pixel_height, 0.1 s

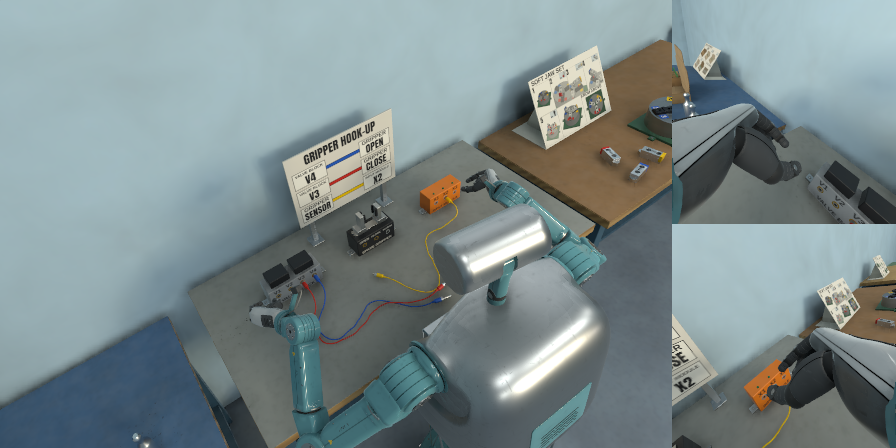R 285 1070 1155, -69 58 44, 53 0 85, 15, tips 15 26 124, 15 68 126, 6 43 74. L -340 1073 754, -11 57 81, 99 0 13, 15, tips 15 -26 124, 15 -68 125, 6 -43 74. Base. Camera 1301, -10 72 69, 99 14 0

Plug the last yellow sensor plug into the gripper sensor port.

R466183231500500500500t500500500i500501500m500500500 L267302229500500500501t501500500i500501500m500500500 B500443501
